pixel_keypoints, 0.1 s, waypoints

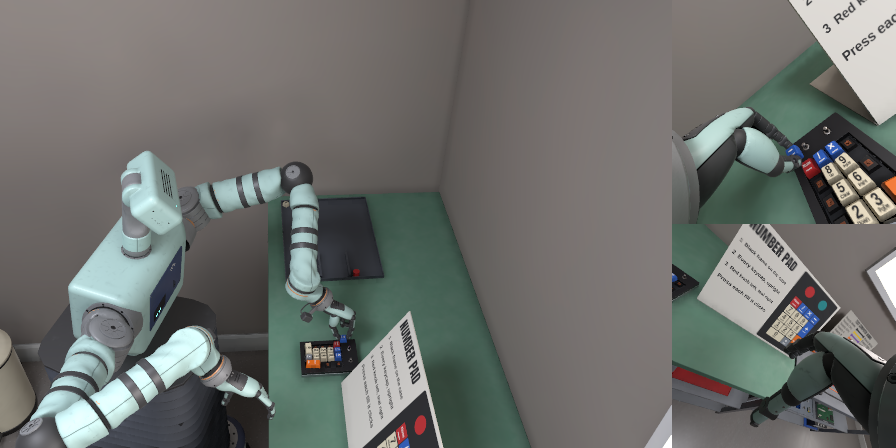R -182 376 1280, -3 77 63, 98 16 -14, 81, tips 13 -10 103, 18 89 104, 3 90 105. L 22 297 1651, 5 86 50, -99 9 -7, 6, tips 14 -25 105, 13 -48 106, 6 -38 52. Camera 1331, 3 -77 -63

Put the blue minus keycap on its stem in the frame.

R408716500388763500435776500t500500500 L501640470500695471507694471t501490497i502509497m500500500
